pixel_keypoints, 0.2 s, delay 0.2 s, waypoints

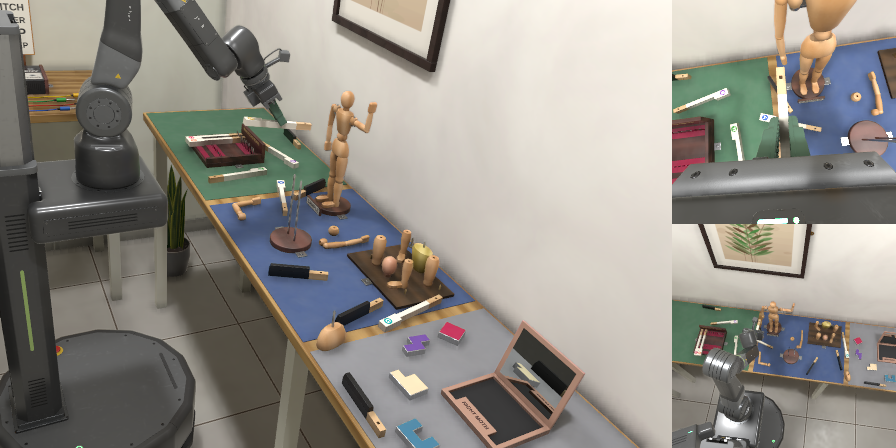R -144 -271 1610, 38 65 65, 42 51 -75, 11. Base. Camera 799, 13 -87 -48

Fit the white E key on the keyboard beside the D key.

R412287534433339527437343532 B500500500
